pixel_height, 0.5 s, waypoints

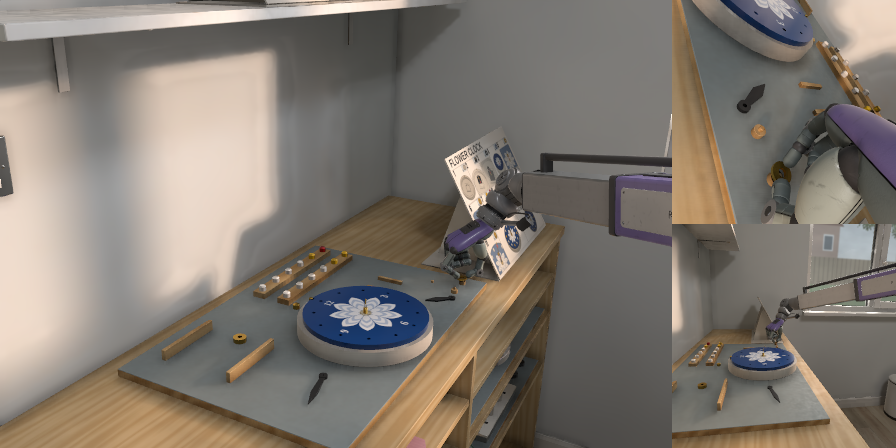R 281 625 1371, 0 100 0, -98 0 -20, 0, tips 18 33 104, 18 62 104, 7 32 79, -8 30 72, -17 30 63. Base. Camera 650, 0 34 94, 100 -1 0

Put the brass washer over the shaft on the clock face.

R455260076500500500501t501503499i500496497m500500496r500499495l501501497
